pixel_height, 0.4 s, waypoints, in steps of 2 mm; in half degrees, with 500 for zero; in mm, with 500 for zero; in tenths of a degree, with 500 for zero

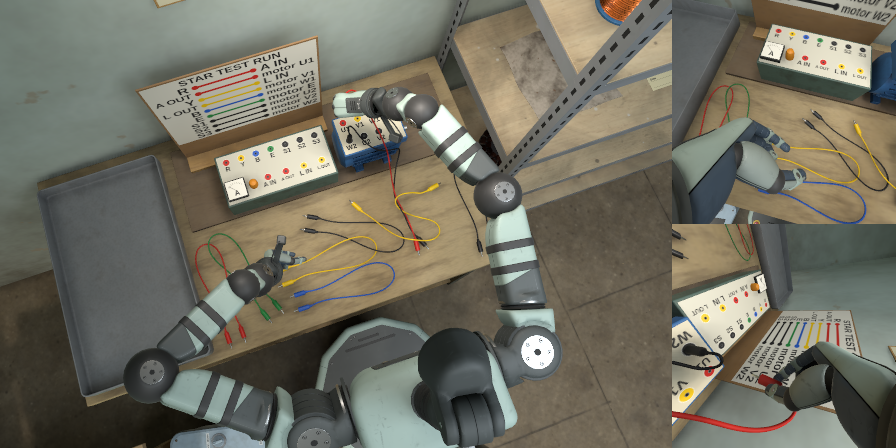R 15 1165 580, -11 82 56, -99 -2 -16, 1, tips 15 29 104, 13 47 106, 5 38 53, -9 36 47. L -99 1257 226, 74 65 18, 66 -65 -38, 17, tips 12 -19 105, 13 -60 105, 6 -37 63, -9 -34 56. Base. Camera 2268, 0 97 24, 100 0 0

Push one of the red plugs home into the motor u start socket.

R341113517519497501499t499514495i503487495m500500500r500500500 L296256506500500500501t500500500i500499500m500499500r500500500 B500500500
